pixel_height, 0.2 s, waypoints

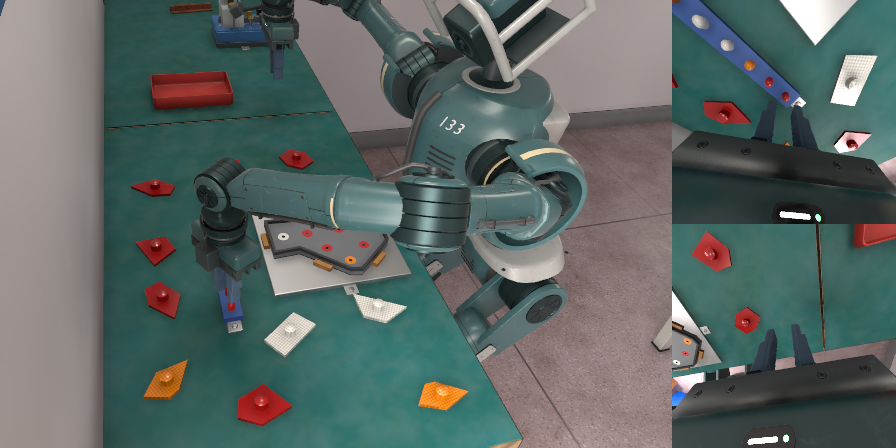R -86 590 1221, 0 100 0, -29 0 96, 22. L -118 698 647, 0 100 0, 73 0 -69, 22. Base. Camera 762, 5 64 76, 100 -8 0

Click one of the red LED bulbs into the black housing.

R275070172500501500500 L230301031500500500500 B500500500
